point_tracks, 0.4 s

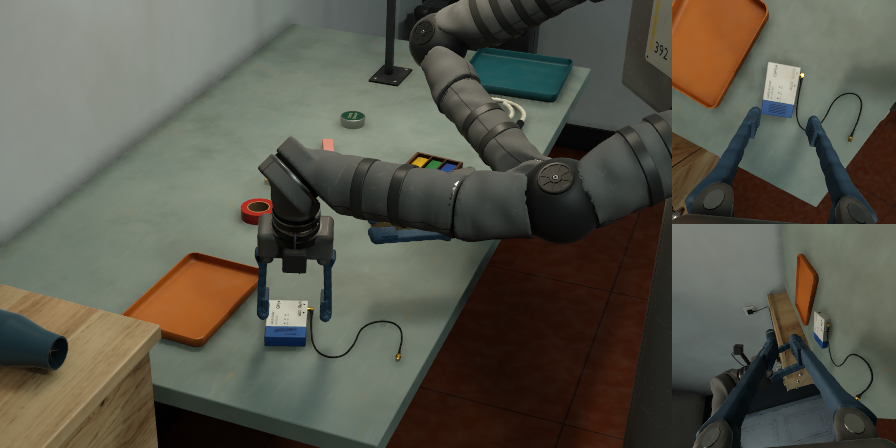R 61 1 1661, -97 23 -8, 16 84 52, 18. L -59 117 1586, -4 71 70, 100 4 1, 72. Camera 965, 1 -87 -50
0: (453.7, 205.2, 1.671)
1: (374.1, 213.0, 1.651)
2: (377.7, 234.5, 1.671)
10: (294.6, 246.1, 1.502)
11: (325.9, 306.6, 1.586)
12: (261.2, 304.1, 1.585)

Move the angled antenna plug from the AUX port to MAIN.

0: (453.7, 205.1, 1.671)
1: (374.2, 213.0, 1.651)
2: (377.7, 234.5, 1.671)
10: (319.0, 227.1, 1.466)
11: (350.6, 289.5, 1.551)
12: (284.4, 287.4, 1.550)
